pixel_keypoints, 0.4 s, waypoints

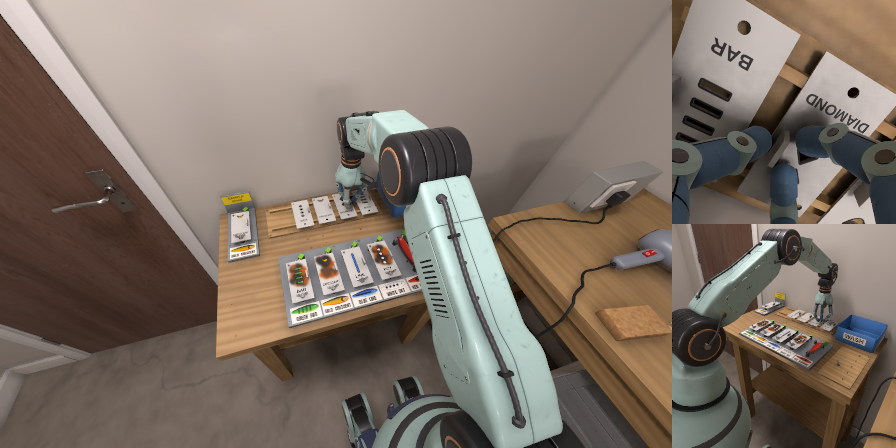R 44 -84 849, 0 65 76, -96 20 -17, 19, tips 0 -18 147, 15 8 147, -15 8 146. Base. Head -16 50. Camera 621, 0 -64 -77

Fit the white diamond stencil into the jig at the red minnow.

R514420500514461498509463502t500509500i492496500m507497500 B500500500 E499499
